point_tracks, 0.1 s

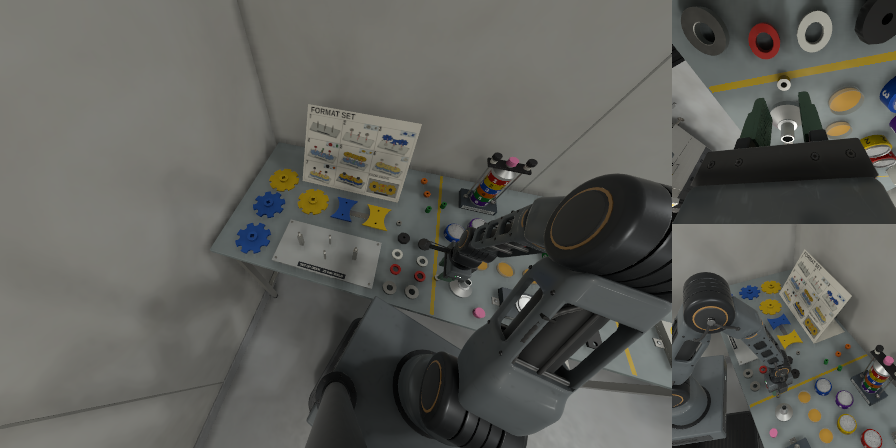R 344 148 701, 0 52 85, 30 -82 50, 35. Base. Camera 1600, 0 -52 -86
0: (463.7, 254.9, 0.599)
1: (444.3, 278.4, 0.688)
2: (445.3, 262.2, 0.715)
base: (0.000, 0.000, 0.000)

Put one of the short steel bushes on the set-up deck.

0: (458.5, 258.9, 0.624)
1: (440.5, 281.2, 0.712)
2: (441.6, 265.4, 0.740)
